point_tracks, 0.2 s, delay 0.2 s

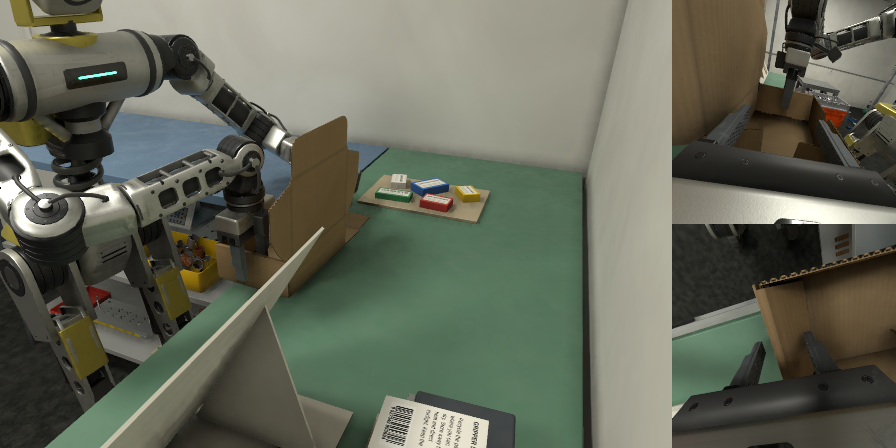R -152 74 911, 2 88 47, 46 -42 78, 55. L -65 -22 1035, -44 41 -80, -90 -19 40, 90. Base. Camera 511, 0 -90 -44
0: (244.8, 204.3, 0.855)
1: (238.9, 274.2, 0.882)
2: (263.2, 253.9, 0.941)
10: (329.5, 191.2, 1.131)
11: (280.6, 207.6, 1.057)
12: (327.3, 217.3, 1.013)
base: (0.000, 0.000, 0.000)

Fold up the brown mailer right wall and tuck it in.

0: (246.7, 217.2, 0.867)
1: (238.7, 286.4, 0.889)
2: (262.9, 267.2, 0.949)
10: (329.1, 194.1, 1.135)
11: (280.1, 210.9, 1.062)
12: (326.7, 221.0, 1.018)
